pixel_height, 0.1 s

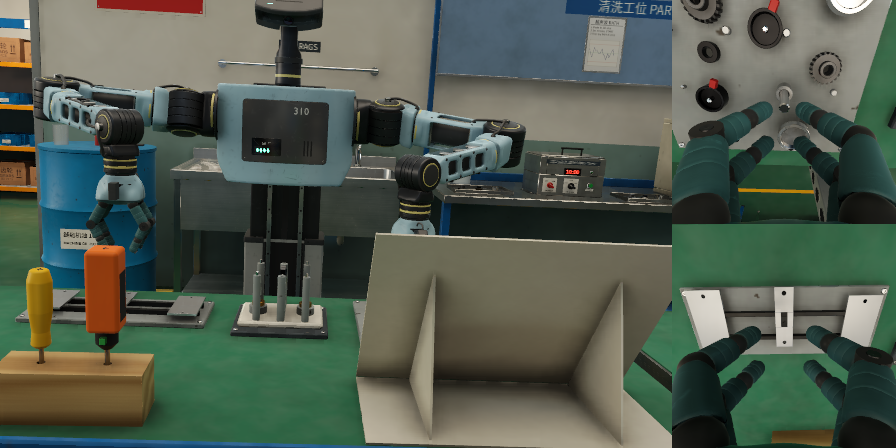R -396 289 1161, 0 100 0, 100 0 3, 39, tips 18 -28 131, 19 27 131, -19 27 131, -19 -27 131. L 163 348 1181, 0 100 0, -100 0 -6, 19, tips 18 18 131, 19 -18 131, -19 -17 131, -19 17 131. Base. Camera 415, 1 19 98, 100 -5 0

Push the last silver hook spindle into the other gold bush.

R121242126500500500501t500500500i500501500m500501500r500500500 L408289053500500500500i500500500m500500500 B500500500
